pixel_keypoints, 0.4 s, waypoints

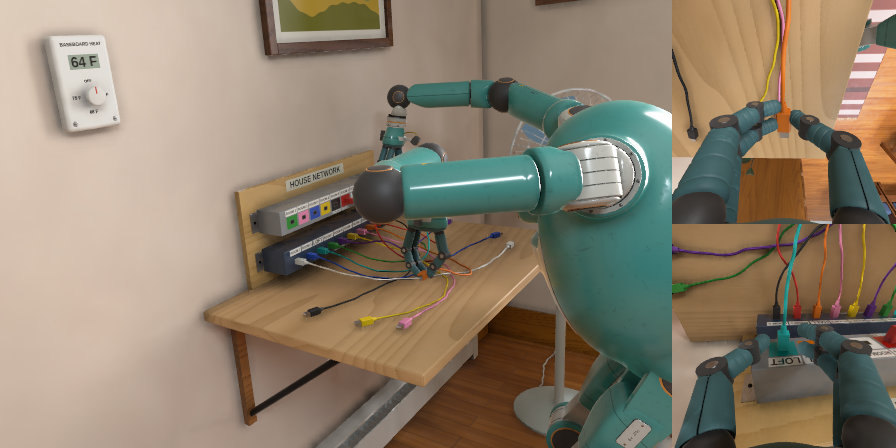R 164 -146 1747, -9 97 23, -53 14 -83, 30, tips 0 -24 146, 12 23 147, -12 23 147. L 191 98 1235, -1 98 20, 75 14 -65, 9, tips 0 13 145, 12 -11 146, -12 -13 146. Base. Camera 553, -9 -96 -27

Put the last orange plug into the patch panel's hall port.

R568358457569417461559420471t500500500i500501500m500500500 L583428539582509542577506540t500485494i500512495m500512495 B500500500
